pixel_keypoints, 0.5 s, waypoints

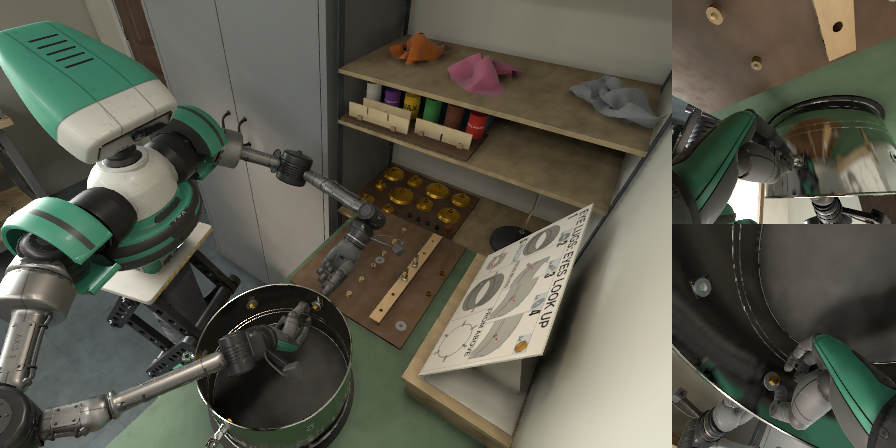R -61 200 843, 50 -58 64, 6 76 65, 11, tips 18 28 107, 17 66 108, 6 43 74, -10 40 66, -21 39 60. L -24 164 881, -51 59 -63, 28 -58 -76, 0, tips 14 -39 125, 16 -55 125, 7 -44 65, -10 -42 58, -22 -41 53. Base. Camera 833, 0 -73 -68

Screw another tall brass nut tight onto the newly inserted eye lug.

R446685507477618505475628508t500500500i500500500m500500500r500500500l500500500 L513552500490597497488604503t502493498i501507498m500500500r500500500l500500500 B500500500
